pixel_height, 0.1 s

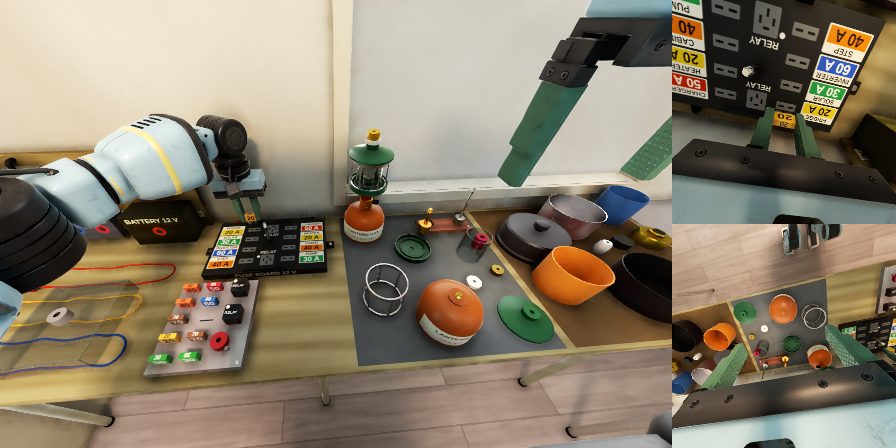R 210 94 173, 0 100 0, -100 0 -8, 110. L -223 381 441, 1 100 -1, -100 1 -8, 28. Base. Camera 456, 0 68 73, 100 0 0

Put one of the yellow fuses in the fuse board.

R582165362 L251219060501500500473 B500500500
